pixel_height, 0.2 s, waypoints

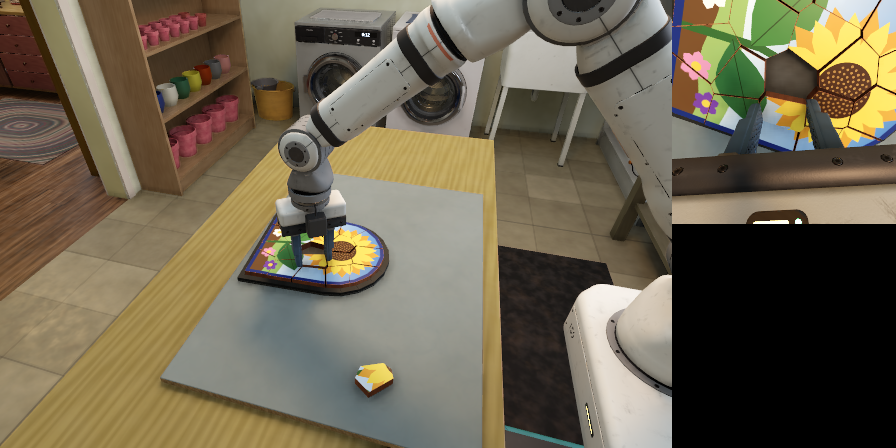R -44 496 567, 0 100 0, 96 0 29, 44. Camera 539, 0 60 80, 100 1 0

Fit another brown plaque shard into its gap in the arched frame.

R313255042500500500496
